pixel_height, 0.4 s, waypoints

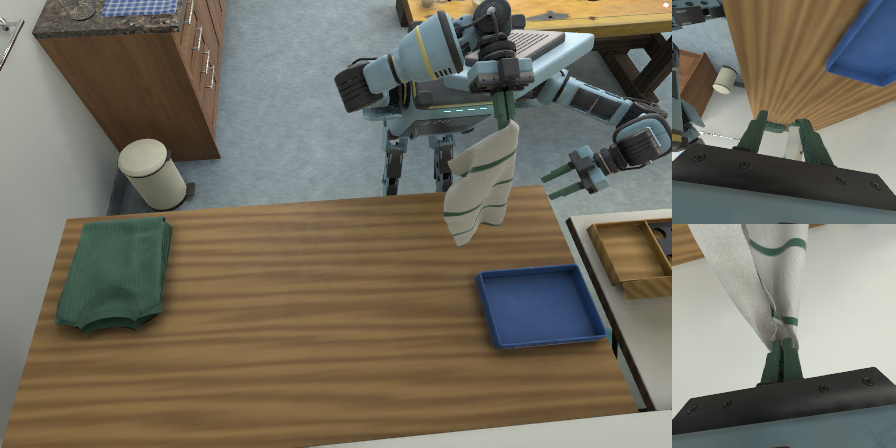R 336 565 543, 10 43 -90, 99 0 11, 3. L 587 867 606, -70 71 -7, 11 1 -99, 45. Base. Camera 1172, 1 87 49, 100 -1 0

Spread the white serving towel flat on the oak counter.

R505123607500500500502 L549186305 B501435500
